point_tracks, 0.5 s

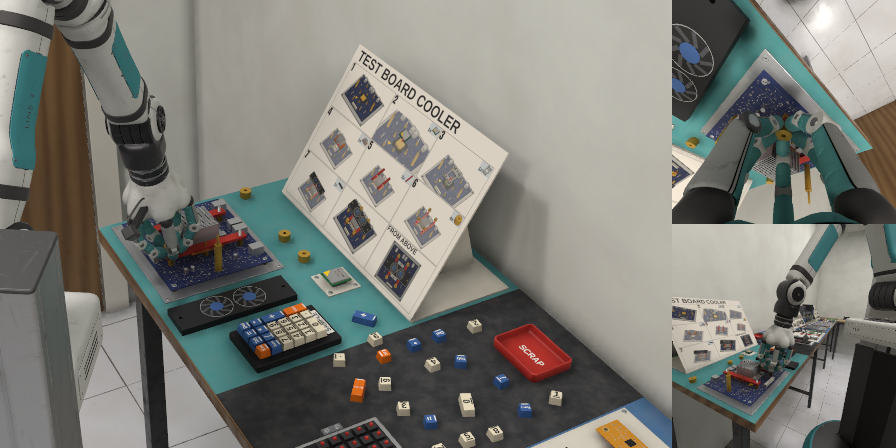R -266 35 1790, 9 74 67, -37 -60 71, 15, tips 0 -15 147, 14 -4 146, 9 13 146, -11 13 147, -15 -5 147. Base. Camera 1085, 4 -83 -56
0: (153.0, 188.0, 1.709)
1: (171.3, 251.6, 1.777)
2: (165.4, 238.1, 1.802)
3: (0.000, -0.015, 0.147)
4: (0.014, -0.004, 0.146)
5: (0.009, 0.013, 0.146)
6: (-0.011, 0.013, 0.147)
7: (-0.015, -0.005, 0.147)
base: (0.000, 0.000, 0.000)

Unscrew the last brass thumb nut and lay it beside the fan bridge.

0: (152.7, 188.1, 1.709)
1: (174.4, 244.9, 1.788)
2: (162.4, 244.6, 1.792)
3: (0.000, -0.003, 0.140)
4: (-0.003, -0.002, 0.137)
5: (0.001, -0.001, 0.137)
6: (0.005, -0.002, 0.134)
7: (0.004, 0.003, 0.134)
